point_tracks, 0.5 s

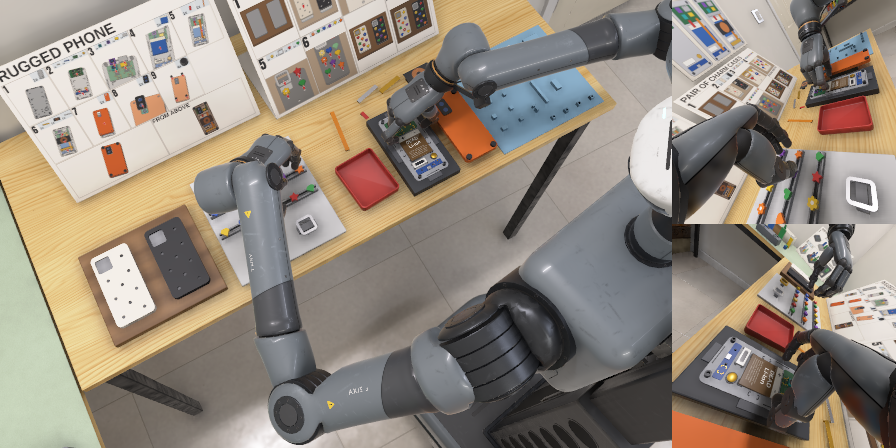R 147 -188 1265, 3 37 93, -93 34 -10, 32, tips 17 13 110, 27 80 112, 6 44 74, -13 40 66. L -94 -97 1170, 15 24 96, -37 91 -17, 21, tips 17 -28 123, 25 -66 125, 6 -65 125, -14 -66 121. Base. Camera 1147, -3 -38 -93
0: (412.2, 97.6, 1.154)
1: (419.3, 126.4, 1.268)
2: (395.6, 134.8, 1.262)
3: (0.017, 0.013, 0.110)
4: (0.027, 0.080, 0.112)
5: (0.006, 0.044, 0.074)
6: (-0.013, 0.040, 0.066)
10: (269.2, 148.5, 1.055)
11: (281.1, 181.0, 1.167)
12: (289.4, 161.7, 1.174)
13: (0.017, -0.028, 0.123)
14: (0.025, -0.066, 0.125)
15: (0.006, -0.065, 0.125)
16: (-0.014, -0.066, 0.121)
base: (0.000, 0.000, 0.000)

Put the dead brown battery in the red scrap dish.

0: (416.1, 102.1, 1.157)
1: (423.0, 130.8, 1.270)
2: (399.2, 138.9, 1.265)
10: (268.9, 148.4, 1.055)
11: (280.8, 181.0, 1.167)
12: (289.1, 161.5, 1.174)
13: (0.017, -0.029, 0.123)
16: (-0.015, -0.066, 0.121)
